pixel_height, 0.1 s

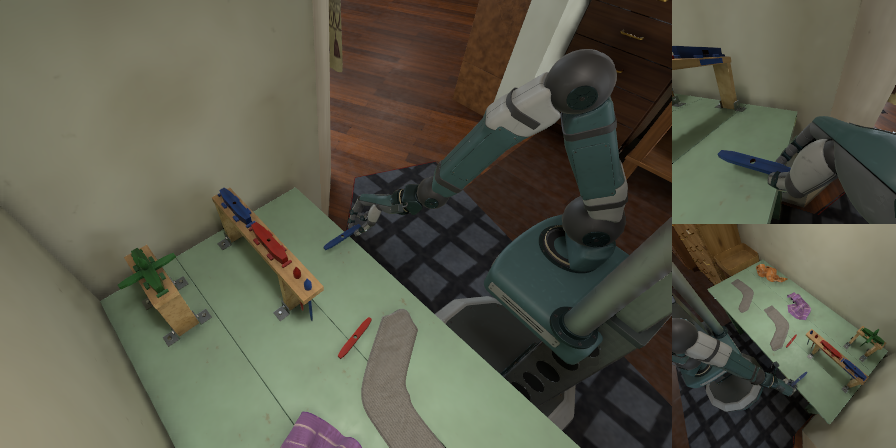R 51 804 629, -51 79 -35, -57 0 82, 3, tips 15 33 124, 16 58 125, 7 44 67. Base. Camera 854, 0 78 62, 100 0 0

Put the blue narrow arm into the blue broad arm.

R340215083499501501497t501514496i502487495m500500497
